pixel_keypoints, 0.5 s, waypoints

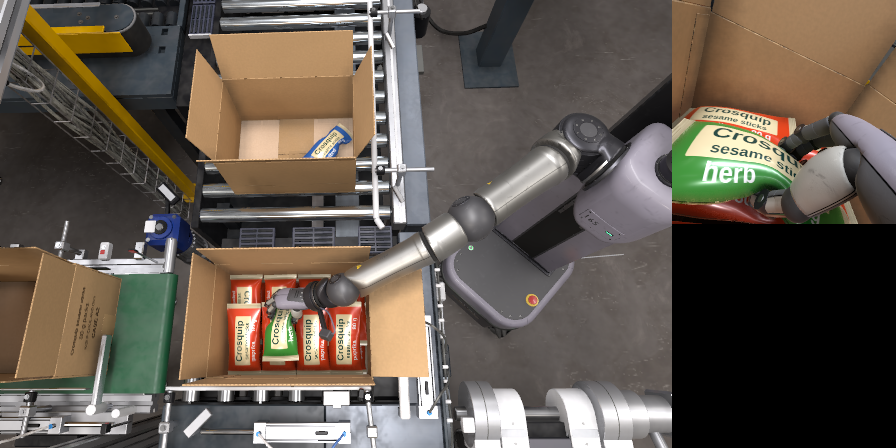R -130 221 964, -30 62 72, -93 -35 -8, 31, tips 13 13 105, 18 57 106, 3 57 105, -11 53 103. Camera 1095, -4 -31 -95

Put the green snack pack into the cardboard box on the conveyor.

R452594442450639447432630447t500503500i499498499m500500500r501497499
